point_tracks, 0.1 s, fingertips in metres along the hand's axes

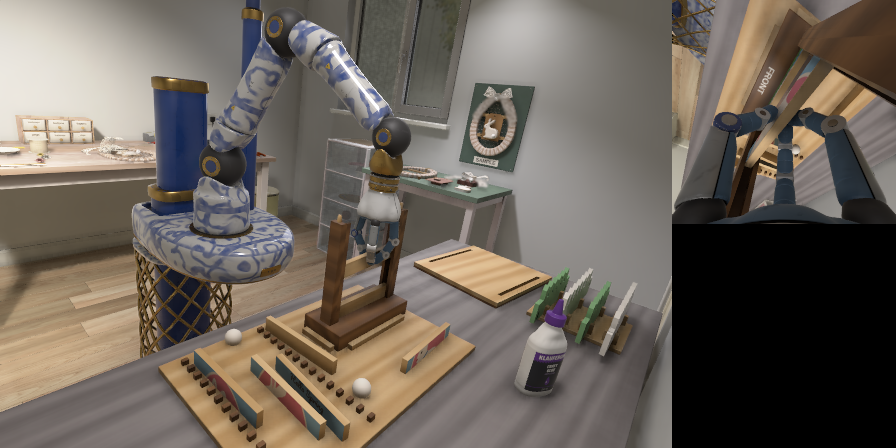R 75 71 810, -12 94 31, 72 30 -62, 9, tips 0 -16 146, 7 7 144, -8 7 143. Base. Camera 1277, 11 -94 -31
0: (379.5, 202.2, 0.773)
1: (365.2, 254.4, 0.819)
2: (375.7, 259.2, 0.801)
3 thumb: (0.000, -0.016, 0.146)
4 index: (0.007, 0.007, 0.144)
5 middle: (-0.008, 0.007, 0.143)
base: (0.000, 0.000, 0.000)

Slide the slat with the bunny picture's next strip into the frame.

0: (376.4, 220.0, 0.786)
1: (364.2, 271.3, 0.829)
2: (371.4, 274.8, 0.817)
3 thumb: (0.000, -0.006, 0.142)
4 index: (0.004, 0.000, 0.140)
5 middle: (-0.006, 0.001, 0.141)
